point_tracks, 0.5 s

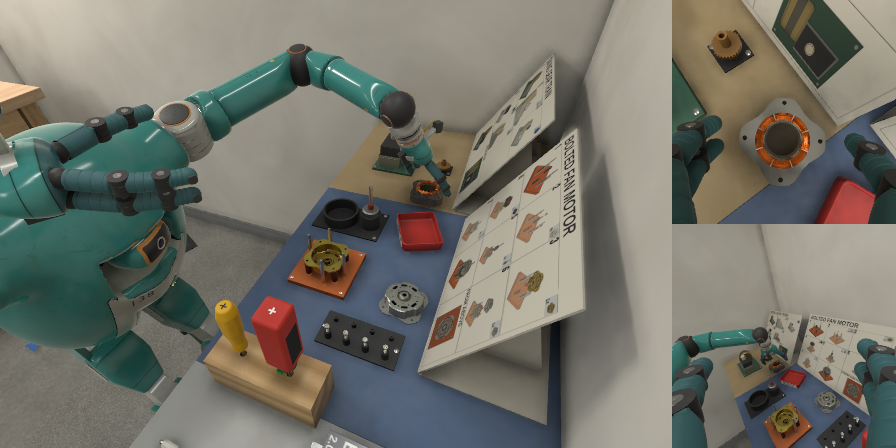R -185 -80 374, 82 -35 46, 56 63 -53, 126, tips 0 -75 146, 12 74 147, -12 74 147. L 234 -115 901, 46 50 73, 47 56 -68, 111, tips 0 65 145, 12 -64 146, -12 -64 146. Base. Camera 1387, -6 -75 -66
0: (17.1, 179.8, 0.320)
1: (138.8, 113.5, 0.413)
2: (181.3, 186.7, 0.335)
3: (0.000, -0.075, 0.146)
4: (0.012, 0.074, 0.147)
5: (-0.012, 0.074, 0.147)
10: (413.5, 145.6, 0.813)
11: (445.6, 190.2, 0.856)
12: (412.0, 165.3, 0.946)
13: (0.000, 0.065, 0.145)
14: (0.012, -0.064, 0.146)
15: (-0.012, -0.064, 0.146)
base: (0.000, 0.000, 0.000)

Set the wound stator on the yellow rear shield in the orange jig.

0: (17.5, 179.8, 0.320)
1: (139.0, 113.5, 0.413)
2: (181.6, 186.7, 0.336)
10: (411.2, 160.3, 0.840)
11: (442.5, 202.9, 0.883)
12: (410.1, 177.5, 0.973)
15: (-0.012, -0.064, 0.147)
